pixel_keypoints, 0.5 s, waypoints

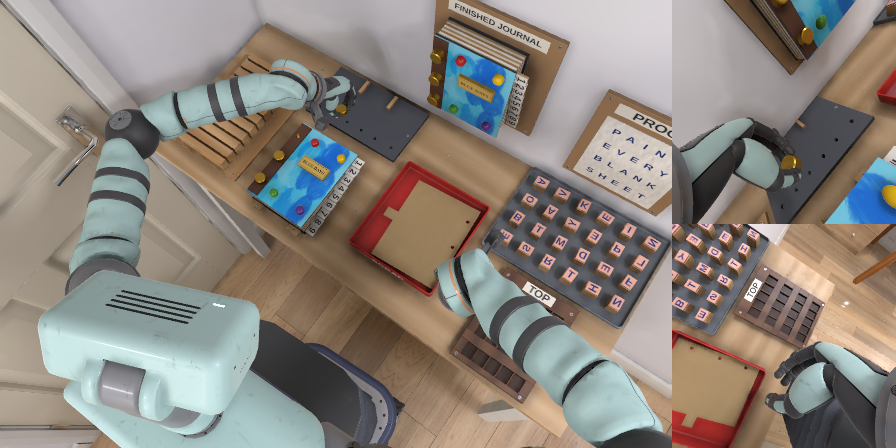R 180 97 876, -29 -28 91, 47 79 39, 20, tips 13 23 104, 20 56 105, 5 56 105. L 12 -243 1098, 13 36 92, -69 70 -18, 17, tips 13 -25 104, 20 -53 105, 6 -55 105. Base. Camera 1029, -12 -36 -92

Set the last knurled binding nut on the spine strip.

R644630500599568499611599501t500499500i500500500m500501500 L468287499477346499479333500t501487496i499506498m500506498 B500500500
